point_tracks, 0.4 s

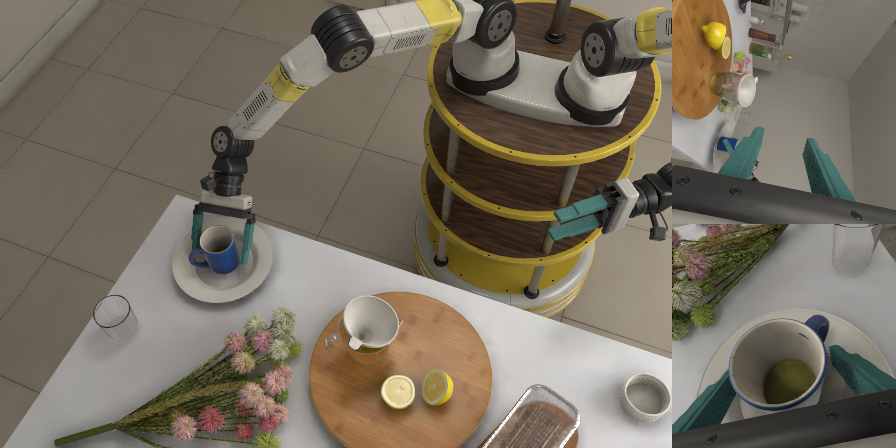R -270 70 1663, -14 97 18, -97 -17 19, 110. L 428 1 1370, -95 29 -14, -6 -57 -82, 50. Camera 1437, -6 -57 -82
0: (224.7, 202.5, 1.641)
1: (245.4, 258.0, 1.650)
2: (193.1, 247.9, 1.675)
10: (614.2, 205.2, 1.386)
11: (562.0, 212.9, 1.341)
12: (554.8, 233.6, 1.398)

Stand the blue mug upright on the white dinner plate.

0: (225.2, 197.7, 1.639)
1: (245.9, 253.4, 1.649)
2: (193.6, 243.4, 1.673)
10: (614.1, 205.3, 1.386)
11: (561.9, 213.0, 1.341)
12: (554.7, 233.7, 1.398)
